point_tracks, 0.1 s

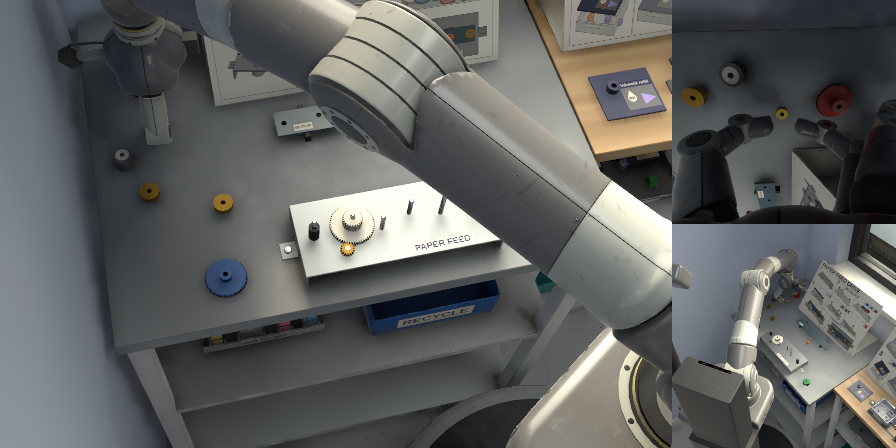R -240 -154 1189, -4 45 89, -15 -88 44, 25, tips 0 -25 158, 30 121 160, 0 23 160, -30 120 161. Base. Camera 1004, 4 -48 -87
0: (145.8, 55.1, 1.082)
1: (160.1, 123.9, 1.179)
2: (158.2, 96.6, 1.198)
3: (0.000, -0.025, 0.158)
4: (0.030, 0.121, 0.160)
5: (0.000, 0.023, 0.160)
6: (-0.030, 0.120, 0.161)
base: (0.000, 0.000, 0.000)

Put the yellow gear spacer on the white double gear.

0: (147.6, 57.5, 1.084)
1: (160.9, 125.5, 1.181)
2: (158.9, 98.3, 1.201)
4: (0.030, 0.126, 0.156)
6: (-0.030, 0.123, 0.158)
